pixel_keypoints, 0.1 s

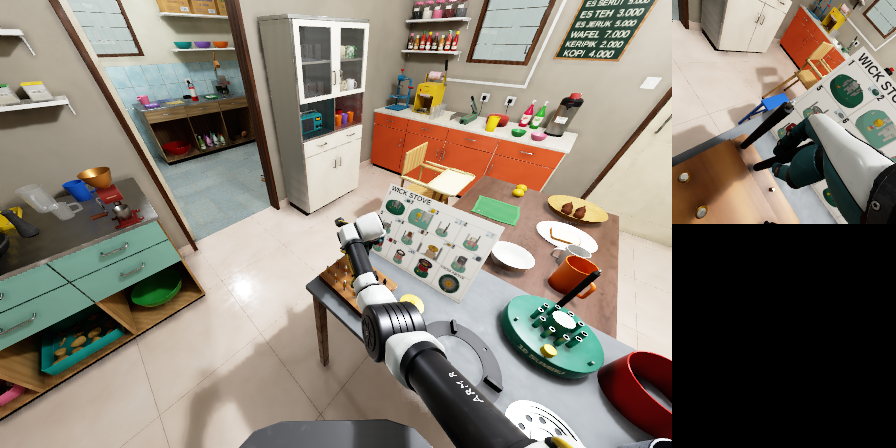R 121 91 861, 0 77 64, 34 -60 72, 10, tips 15 30 125, 24 54 126, 6 57 126, -10 40 66, -21 39 59. Base. Head -1 39. Camera 727, 0 -77 -64

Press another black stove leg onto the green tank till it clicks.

R533497498529536503531531493t501511497i499498498m500494498r500500497l500500497 B500500500
